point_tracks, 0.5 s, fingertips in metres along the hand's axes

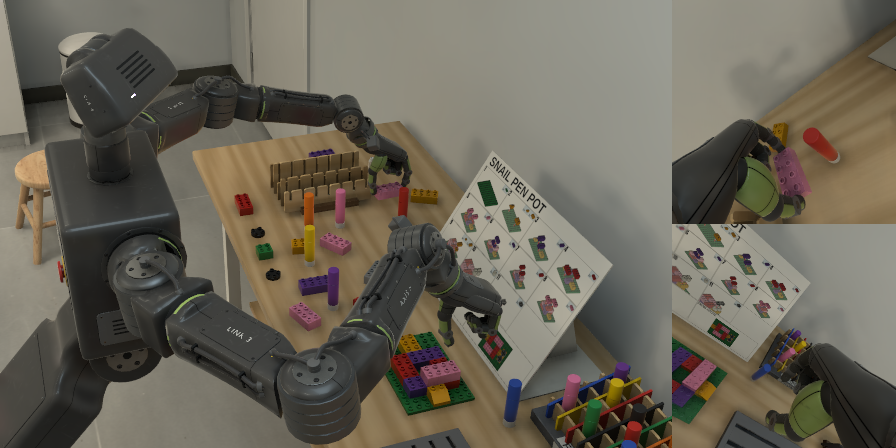R 203 172 1437, -1 84 55, 94 -17 29, 26, tips 15 18 124, 15 75 125, 6 44 74, -10 40 66, -21 39 60. L 122 -86 2114, -1 84 54, -93 19 -33, 39, tips 15 -9 125, 16 -82 125, 7 -44 63, -10 -42 56, -22 -42 51. Base. Camera 1143, 2 -84 -54
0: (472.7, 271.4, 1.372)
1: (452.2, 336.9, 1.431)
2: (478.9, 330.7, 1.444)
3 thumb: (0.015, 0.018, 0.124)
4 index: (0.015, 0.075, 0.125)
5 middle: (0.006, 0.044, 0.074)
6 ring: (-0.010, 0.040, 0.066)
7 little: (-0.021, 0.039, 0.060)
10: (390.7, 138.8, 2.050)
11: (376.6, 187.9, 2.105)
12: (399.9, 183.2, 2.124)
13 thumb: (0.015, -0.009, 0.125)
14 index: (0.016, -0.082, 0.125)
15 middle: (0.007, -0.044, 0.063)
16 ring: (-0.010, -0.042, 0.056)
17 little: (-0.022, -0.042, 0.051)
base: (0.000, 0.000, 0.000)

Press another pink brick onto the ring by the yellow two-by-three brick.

0: (472.5, 271.4, 1.371)
1: (452.0, 336.8, 1.430)
2: (478.7, 330.7, 1.443)
3 thumb: (0.015, 0.018, 0.125)
5 middle: (0.006, 0.043, 0.073)
7 little: (-0.021, 0.039, 0.059)
10: (396.1, 115.0, 1.927)
11: (383.3, 166.6, 1.986)
12: (401.9, 163.4, 2.000)
13 thumb: (0.016, -0.029, 0.122)
14 index: (0.017, -0.062, 0.123)
16 ring: (-0.011, -0.042, 0.056)
17 little: (-0.021, -0.042, 0.050)
